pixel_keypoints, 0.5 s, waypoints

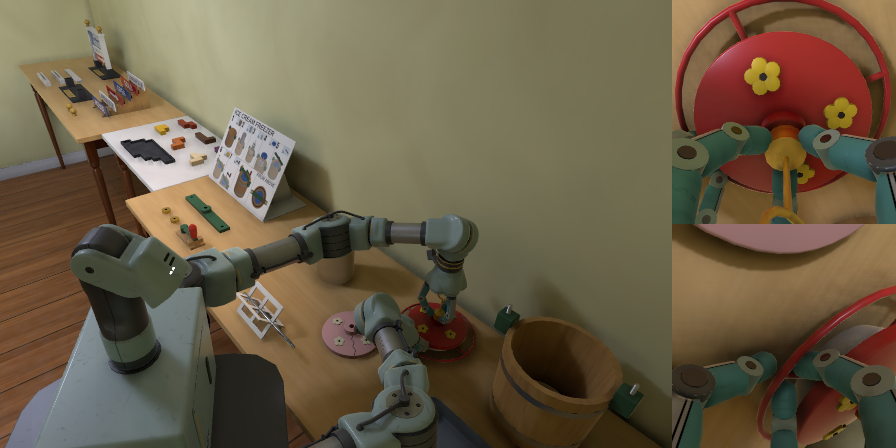R 181 300 1083, 41 48 77, 63 -76 14, 14, tips 0 -14 147, 13 8 147, -13 7 147. L 256 219 1103, -2 83 55, 73 -36 58, 21, tips 0 20 146, 16 -9 145, -16 -8 145. Base. Camera 869, 2 -83 -56

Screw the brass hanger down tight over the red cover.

R558660501568692500578673501t500497502i499498499m500500500 L609576501607630494597633509t500484492i485512491m519512489 B500500500
